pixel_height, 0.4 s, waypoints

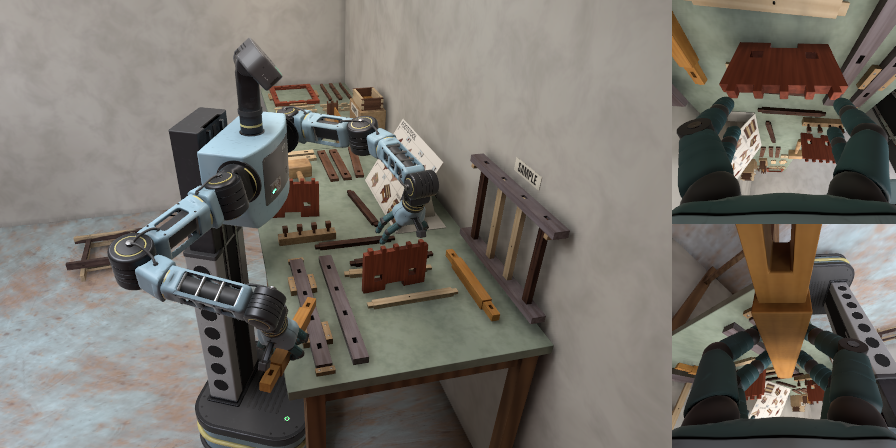R -115 862 854, 10 90 43, -96 -2 26, 23, tips 18 -20 130, 19 19 130, -19 19 130, -19 -20 130. L 182 797 1235, -13 90 42, -95 0 -30, 104, tips 19 60 131, 19 -60 131, -19 -60 131, -19 60 131. Base. Camera 1010, 0 53 85, 100 0 0

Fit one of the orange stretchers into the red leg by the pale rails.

R316338147499489499485t500525489i500459473m500458470r500541474 L399229216494460489462t500480500i500520500m500519500r500481500 B500500500
